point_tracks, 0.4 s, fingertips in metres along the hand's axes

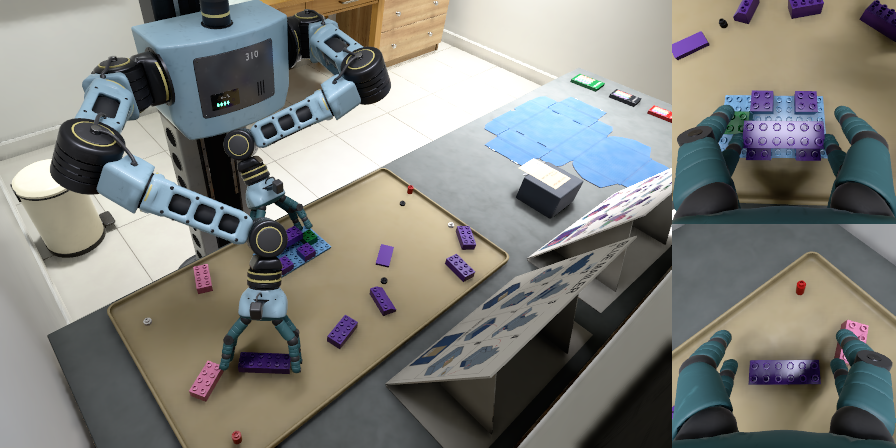R -132 242 807, -4 99 9, -100 -4 -2, 109, tips 19 -63 131, 19 63 131, -19 63 131, -19 -63 131. L -121 25 1030, 38 90 22, -75 44 -49, 105, tips 19 61 132, 19 -60 132, -19 -53 134, -19 53 134. Base. Camera 805, 4 -72 -70
0: (263.0, 292.9, 0.796)
1: (297.3, 360.3, 0.808)
2: (224.7, 357.5, 0.806)
3 thumb: (0.019, -0.063, 0.131)
4 index: (0.019, 0.063, 0.131)
5 middle: (-0.019, 0.063, 0.131)
6 ring: (-0.019, -0.063, 0.131)
10: (260.0, 185.7, 1.004)
11: (258.9, 246.7, 0.999)
12: (303.4, 222.1, 1.061)
13 thumb: (0.019, 0.061, 0.132)
14 index: (0.019, -0.060, 0.132)
15 middle: (-0.019, -0.053, 0.134)
16 ring: (-0.019, 0.053, 0.134)
base: (0.000, 0.000, 0.000)

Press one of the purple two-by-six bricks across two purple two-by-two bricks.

0: (263.7, 300.4, 0.812)
1: (297.5, 366.3, 0.824)
2: (226.2, 363.7, 0.822)
4 index: (0.019, 0.062, 0.131)
5 middle: (-0.019, 0.062, 0.131)
10: (260.6, 186.9, 1.005)
11: (258.4, 248.6, 0.998)
12: (305.2, 222.5, 1.064)
13 thumb: (0.019, 0.066, 0.132)
14 index: (0.019, -0.066, 0.131)
15 middle: (-0.019, -0.038, 0.139)
16 ring: (-0.019, 0.039, 0.139)
